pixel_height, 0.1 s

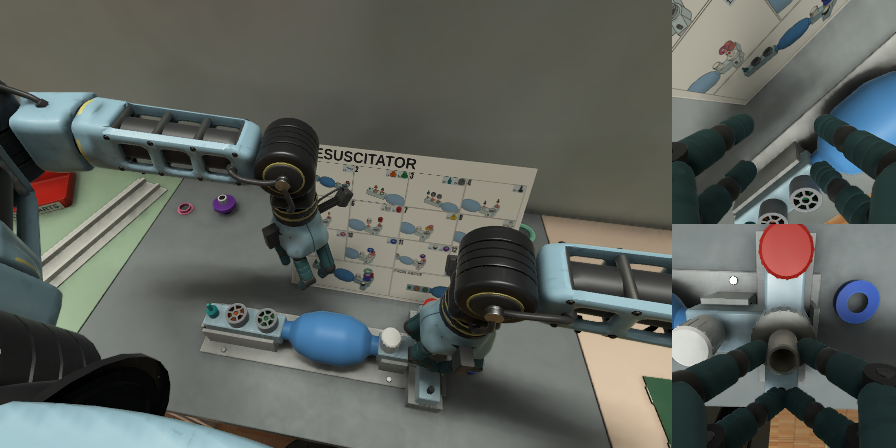R 145 479 153, 0 100 0, 99 0 -13, 15, tips 18 -17 130, 19 15 131, -19 7 127, -19 -6 127. L -53 453 286, 0 100 0, 58 0 -82, 38, tips 18 27 131, 19 -27 131, -19 -27 131, -19 27 131. Base. Camera 584, 0 77 64, 100 0 0

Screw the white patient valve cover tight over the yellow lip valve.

R434352105500511500485t501514494i499477489m500486493r500514493 L302264131500500500501t500500500i500500500m500500500r500500500 B500500500
